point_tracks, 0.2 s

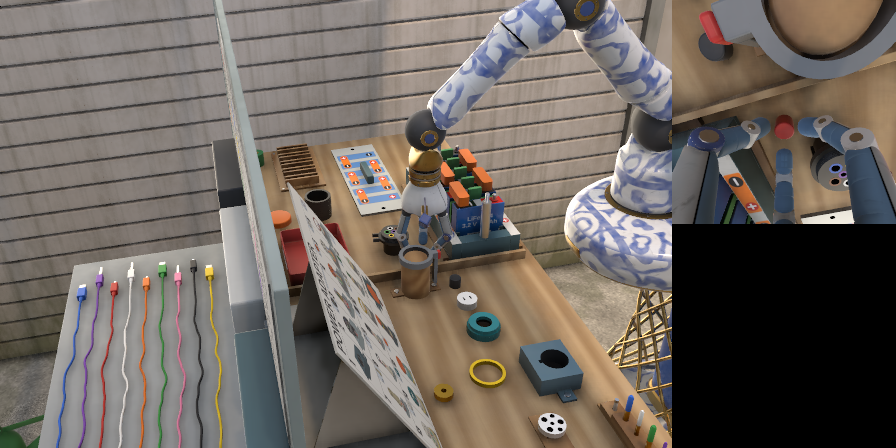R 174 42 1395, 5 84 54, -81 -28 51, 32, tips 0 -24 147, 21 12 147, -21 12 147. Base. Camera 838, -5 -84 -54
0: (423.4, 192.3, 1.330)
1: (434.0, 248.2, 1.382)
2: (410.9, 240.5, 1.409)
3: (0.000, -0.024, 0.147)
4: (0.021, 0.012, 0.147)
5: (-0.021, 0.012, 0.147)
base: (0.000, 0.000, 0.000)

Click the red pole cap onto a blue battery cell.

0: (423.5, 199.2, 1.339)
1: (431.7, 253.9, 1.393)
2: (413.2, 247.5, 1.415)
3: (0.000, -0.019, 0.147)
4: (0.017, 0.009, 0.147)
5: (-0.016, 0.009, 0.147)
